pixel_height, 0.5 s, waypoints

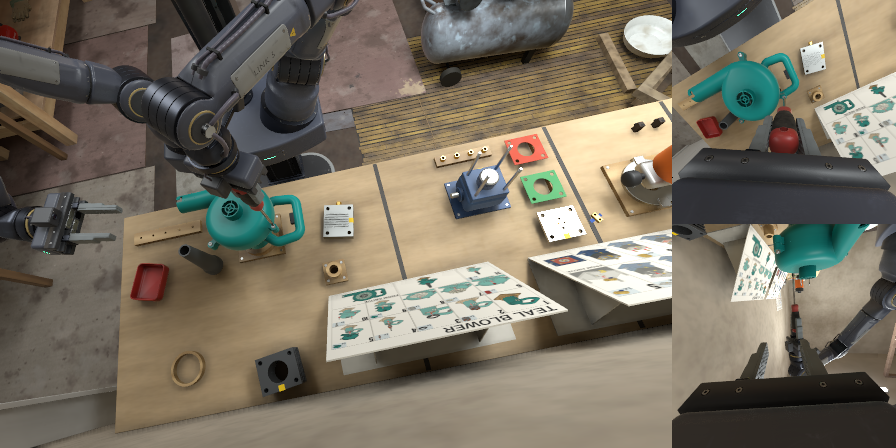R -488 552 222, 100 7 1, -1 1 100, 45. L -218 539 264, 1 100 0, 94 -1 -35, 32. Base. Camera 888, -10 93 34, 99 10 0

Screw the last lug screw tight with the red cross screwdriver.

R109222336500499501500 L245194350500366500496 B500500500
